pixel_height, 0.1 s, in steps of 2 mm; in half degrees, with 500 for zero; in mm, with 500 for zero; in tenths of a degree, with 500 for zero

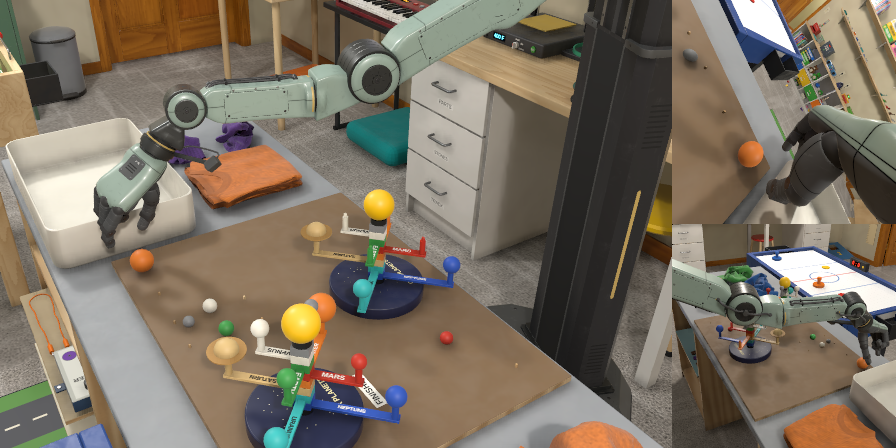R -391 698 1093, -27 94 21, -61 0 -79, 34, tips 19 19 148, 20 93 150, 7 52 89, -13 49 80. Base. Camera 1543, 0 53 85, 100 0 0

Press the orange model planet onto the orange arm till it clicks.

R128234419500500500499t500500500i501500500m500500500r500500500 B500500500
